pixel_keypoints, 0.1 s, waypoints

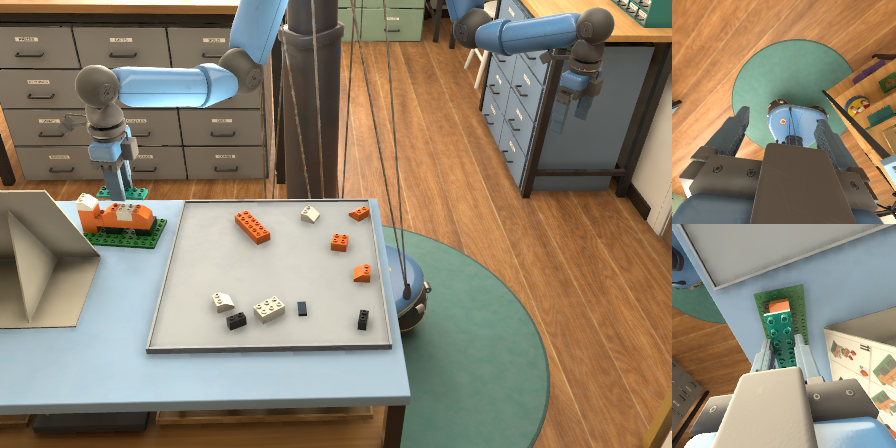R -432 -70 1281, -1 80 60, -7 60 -80, 31. L 544 -242 1485, -2 80 60, -74 39 -55, 94. Base. Camera 1698, 2 -80 -60

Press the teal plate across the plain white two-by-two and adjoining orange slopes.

R275372502288446493284455512 L744273500 B500500500
